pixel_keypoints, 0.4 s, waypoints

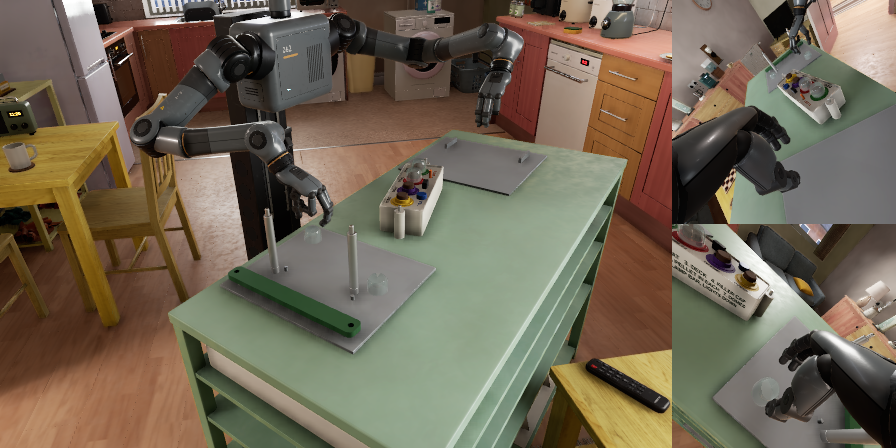R -60 -20 1197, 6 87 49, 87 19 -45, 58, tips 16 9 124, 27 84 125, 6 84 125, -13 40 67. L 442 -310 1436, 5 87 49, 49 -45 75, 43, tips 16 -17 124, 26 -76 125, 6 -76 124, -13 -40 66. Base. Camera 1512, -5 -87 -49

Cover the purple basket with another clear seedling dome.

R471425505461487506489497503t500500500i500500500m500500500r500500500 L651281500650337502644348498t500500500i500500500r500500499 B500500500
